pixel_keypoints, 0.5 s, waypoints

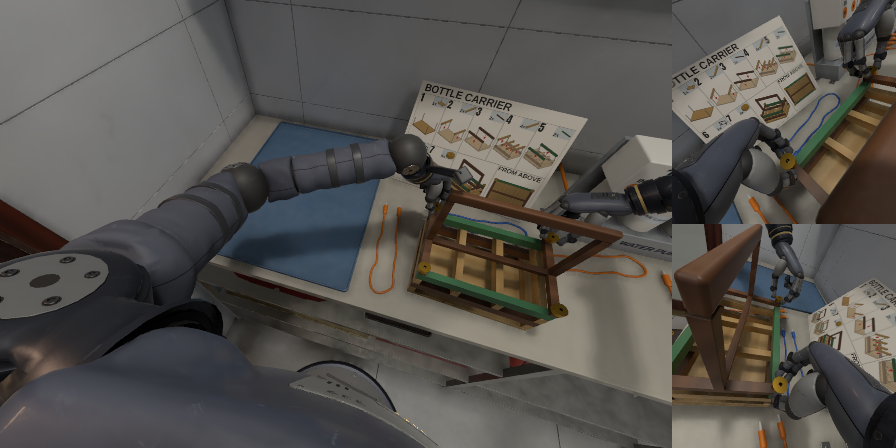R 502 27 596, -17 73 67, -76 -53 38, 20, tips 15 28 125, 24 63 126, 6 63 126, -10 40 66, -21 39 59. L 251 -48 647, 19 70 68, -69 59 -41, 21, tips 15 -27 125, 24 -62 126, 7 -63 125, -10 -40 66, -21 -40 59. Base. Head 25 55. Camera 643, 0 -57 -82

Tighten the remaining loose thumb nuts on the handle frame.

R767461489720523502710511497t501508497i499496499m500495497r500500495l501500496 L605405509595473510602468493t501486497i499508497m499504498r500500497l500500497 B500500500 E501499
